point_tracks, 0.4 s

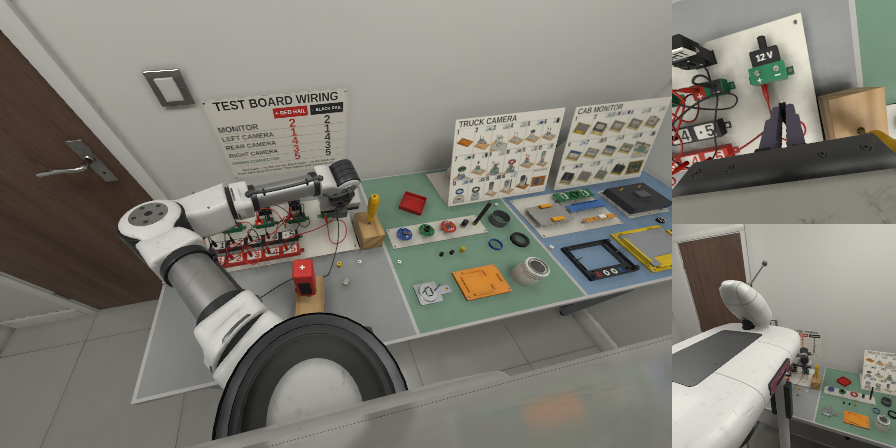R 2 -32 741, -6 34 94, 98 -15 12, 8. Base. Head -11 52. Camera 652, 0 -61 -79
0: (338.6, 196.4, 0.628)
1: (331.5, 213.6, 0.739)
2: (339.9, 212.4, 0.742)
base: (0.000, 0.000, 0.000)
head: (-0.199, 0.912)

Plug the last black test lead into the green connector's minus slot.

0: (337.2, 205.6, 0.676)
1: (331.8, 220.3, 0.787)
2: (337.5, 219.4, 0.790)
head: (-0.198, 0.911)
